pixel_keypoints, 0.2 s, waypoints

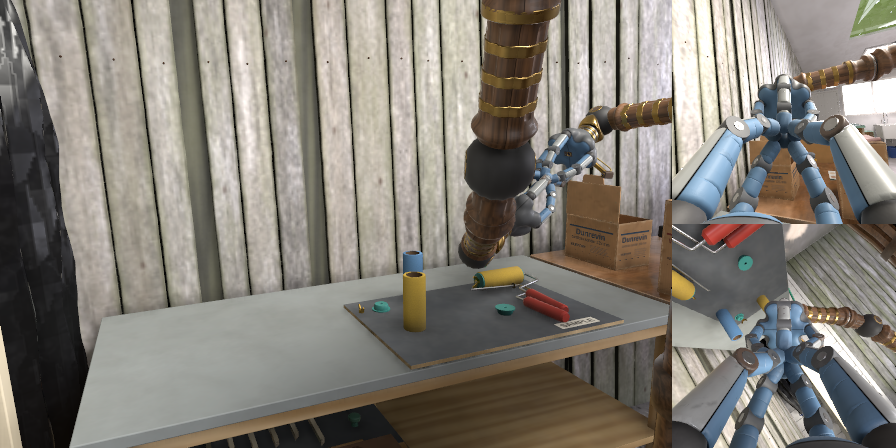R 538 -120 1297, -70 59 -41, -37 -78 -51, 3, tips 0 -11 180, 14 0 180, 0 12 180, -12 0 180. L 520 -104 1286, 70 -59 41, 18 -41 -90, 22, tips 0 21 179, 21 0 179, 0 -21 179, -21 0 179. Base. Camera 491, -4 -98 -20

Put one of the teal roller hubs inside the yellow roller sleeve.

R732391500709432498708425501t500505498i493500499m500493498r507500498 L677478500705433506700440494t500492497i492500496m500507496r508500496 B500500500
